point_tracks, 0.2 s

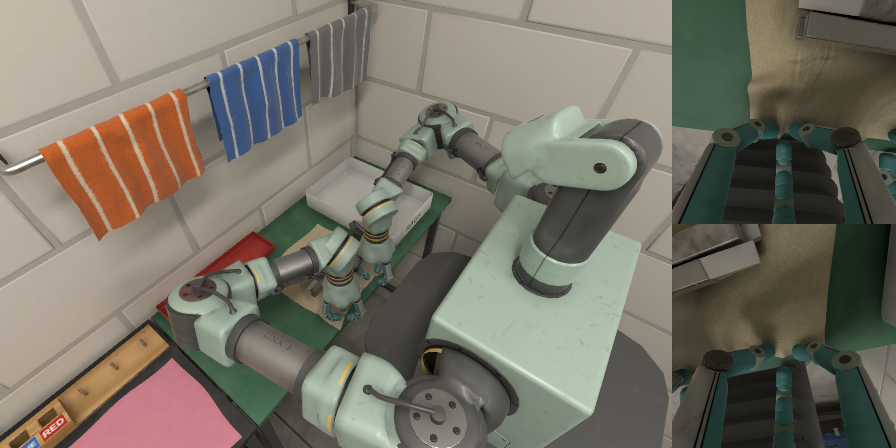R 104 137 965, 6 73 69, 99 -12 4, 23, tips 0 -19 145, 16 9 145, -18 10 146. L 20 220 889, 7 71 70, 0 -70 71, 15, tips 0 15 144, 13 -8 145, -15 -8 145. Base. Camera 1625, -3 -70 -72
0: (374.8, 243.3, 0.883)
1: (365.9, 275.1, 0.964)
2: (381.9, 273.1, 0.966)
3: (0.000, -0.019, 0.145)
4: (0.016, 0.009, 0.145)
5: (-0.018, 0.010, 0.146)
10: (340.0, 283.2, 0.805)
11: (342.8, 305.9, 0.902)
12: (343.1, 318.3, 0.877)
13: (0.000, 0.015, 0.144)
14: (0.013, -0.008, 0.145)
15: (-0.015, -0.008, 0.145)
base: (0.000, 0.000, 0.000)

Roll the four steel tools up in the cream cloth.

0: (374.1, 243.6, 0.885)
1: (364.8, 275.4, 0.966)
2: (382.0, 273.3, 0.968)
3: (0.000, -0.021, 0.146)
4: (0.017, 0.010, 0.146)
10: (339.3, 283.3, 0.808)
11: (342.2, 305.0, 0.906)
12: (342.5, 319.5, 0.877)
13: (0.000, 0.018, 0.146)
14: (0.016, -0.009, 0.146)
15: (-0.016, -0.009, 0.147)
